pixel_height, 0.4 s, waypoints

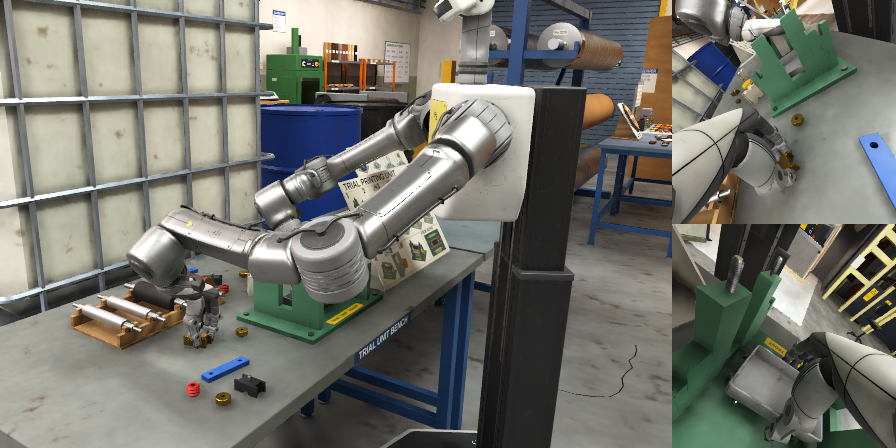R -40 499 1233, 0 100 2, 84 1 -54, 90, tips 10 -3 134, 25 104 135, 6 104 135, -11 104 131. L -257 522 1040, 0 100 0, -37 0 -93, 19, tips 16 -33 134, 23 -68 135, 6 -68 135, -11 -67 131. Base. Camera 539, 1 26 97, 100 -2 0

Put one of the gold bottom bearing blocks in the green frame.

R314282065500500500499t500501500i500500500m500500500r500500500 L202333025500500500485t505458479i499527489m499512494r500507498 B500500500
